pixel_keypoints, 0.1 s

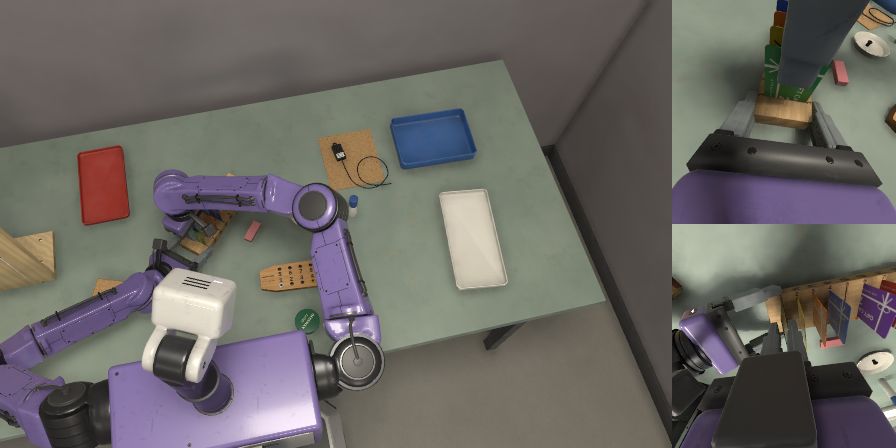R -347 18 1467, -2 41 91, 47 -80 37, 13. L -354 55 1521, 39 -48 78, 88 43 -18, 70. Base. Camera 1438, 2 -41 -91

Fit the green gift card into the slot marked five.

R346478500354515502359505498 L330570500372541501346520499 B500500500
